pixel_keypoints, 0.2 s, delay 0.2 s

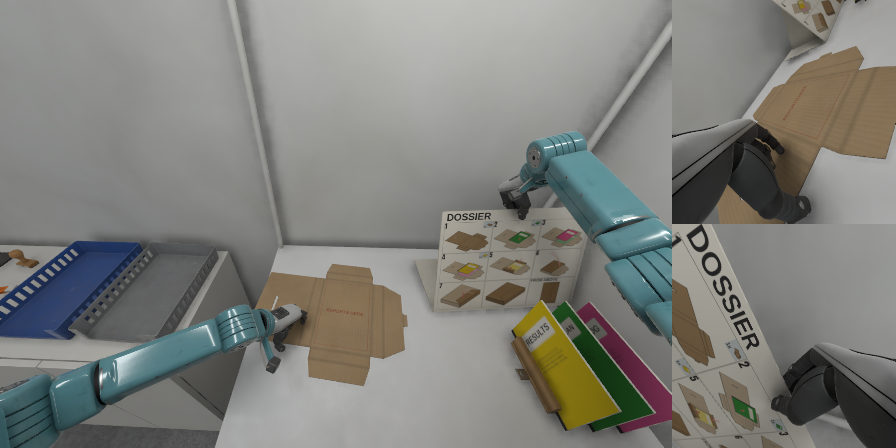R 488 -25 638, 46 78 43, -8 -45 89, 0, tips 13 38 123, 20 48 124, 3 50 124. L -117 295 638, 1 76 65, -54 55 -64, 45, tips 15 -7 123, 15 -90 124, 6 -43 74. Base. Camera 1497, 0 -77 -64

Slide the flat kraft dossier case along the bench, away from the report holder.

R669428528678486526673481526t506532483i499478486m502489494 L443618471440675466458641478t499503500i500502500m500500500 B500500500
